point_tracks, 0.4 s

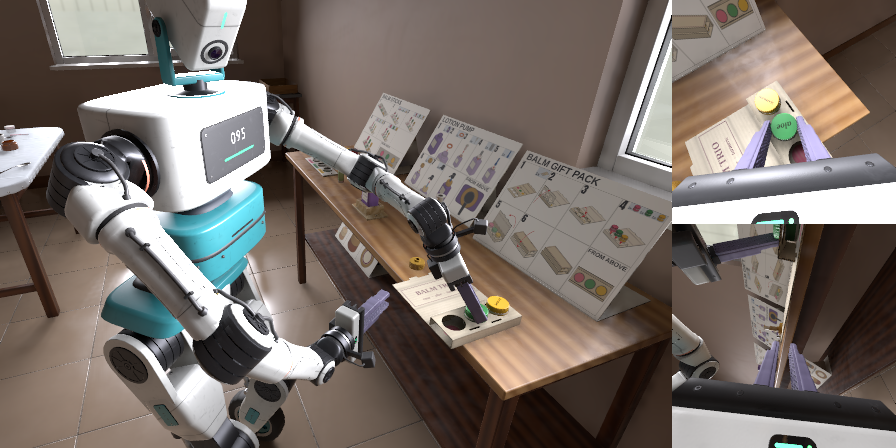R 113 185 1007, 59 -37 71, -1 89 47, 19. L 308 186 909, 51 77 38, -3 46 -89, 47. Base. Camera 628, 1 -89 -46
0: (353.8, 326.1, 0.921)
1: (382.0, 292.6, 0.998)
2: (381.0, 305.5, 1.016)
10: (453.7, 267.5, 0.863)
11: (479.6, 317.5, 0.880)
12: (471.3, 298.1, 0.939)
base: (0.000, 0.000, 0.000)

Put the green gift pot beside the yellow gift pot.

0: (353.8, 326.2, 0.921)
1: (381.9, 292.6, 0.997)
2: (381.0, 305.5, 1.016)
10: (453.5, 267.9, 0.864)
11: (480.2, 319.8, 0.875)
12: (470.6, 296.9, 0.945)
